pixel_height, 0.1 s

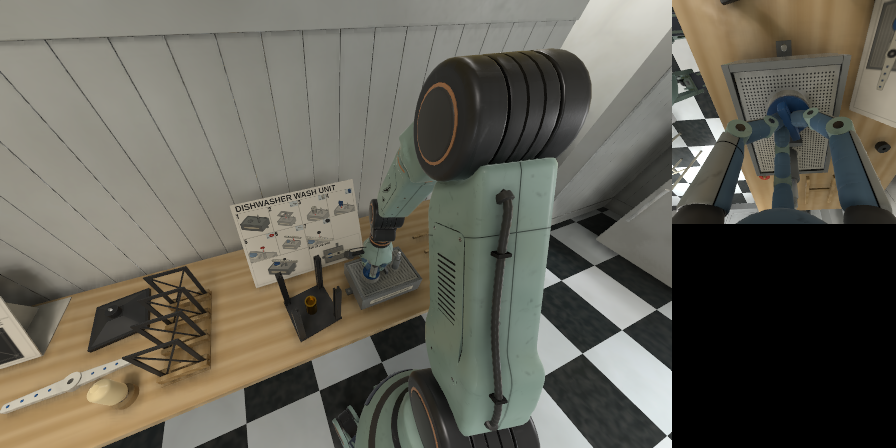R 119 621 405, -1 100 1, 23 0 97, 3, tips 0 -6 146, 13 9 144, -6 1 140. Base. Camera 724, 0 71 70, 100 0 0

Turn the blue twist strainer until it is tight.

R372268103501508500524t500530478i468477471m522493485 B500500500
